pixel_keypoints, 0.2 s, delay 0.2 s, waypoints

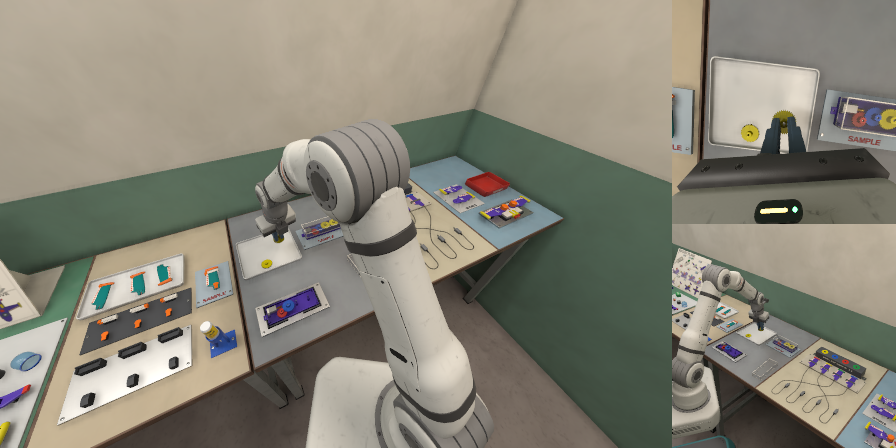R -196 41 763, -15 55 82, 79 -44 43, 10. Base. Camera 1442, 0 -71 -70

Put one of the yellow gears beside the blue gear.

R446509376445545390450539388 B500500501
